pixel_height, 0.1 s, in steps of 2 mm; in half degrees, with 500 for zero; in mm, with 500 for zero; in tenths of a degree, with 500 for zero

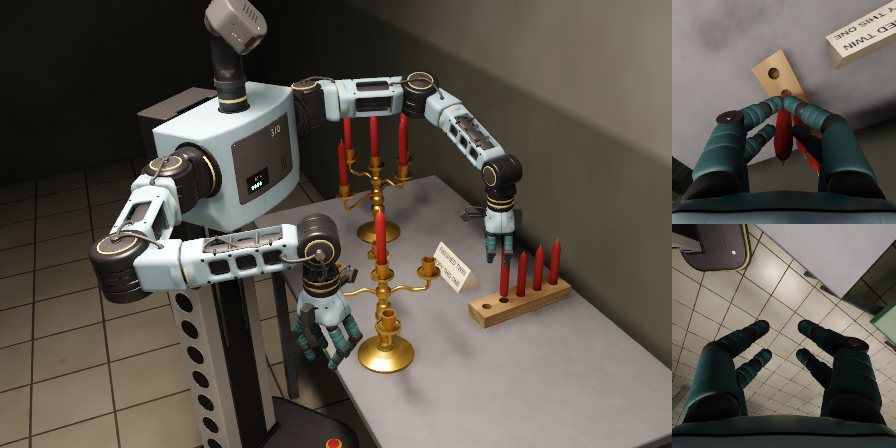R -67 767 908, 0 100 0, 83 1 -56, 28, tips 19 -22 131, 19 22 131, -19 22 131, -19 -22 131. L 320 902 1381, 1 100 0, 10 0 99, 0, tips 19 6 130, 19 -7 130, -19 -17 131, -19 17 131. Base. Camera 1828, -3 50 87, 100 7 0

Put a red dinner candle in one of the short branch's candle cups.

R327351531500500500499t500500500i500500500m500500500r500500500 L489235496501504501501t500497499i500504499m500504499r500495499 B500500500
